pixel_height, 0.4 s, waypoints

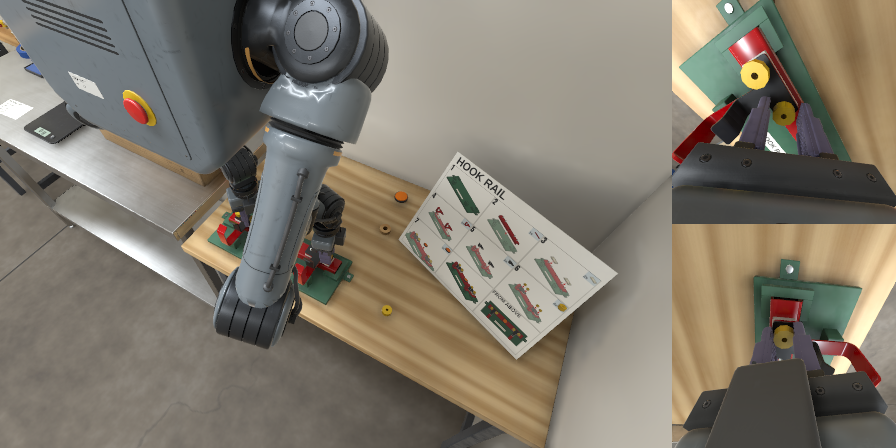R -29 849 517, 0 100 0, -23 0 -97, 24. L -237 851 637, -1 100 0, 95 1 32, 34. Base. Camera 917, -1 81 59, 100 1 0

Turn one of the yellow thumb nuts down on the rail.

R326254067500541500476 L253218067500403500500
